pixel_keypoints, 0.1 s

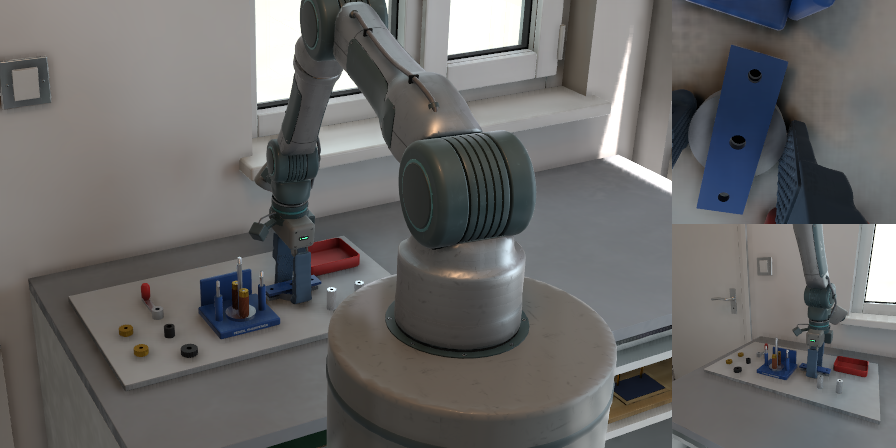R -93 102 2007, -7 85 52, -47 -49 74, 57. Base. Camera 977, 1 -90 -43

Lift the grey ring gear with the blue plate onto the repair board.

R452499500459603498438565502 B500500500
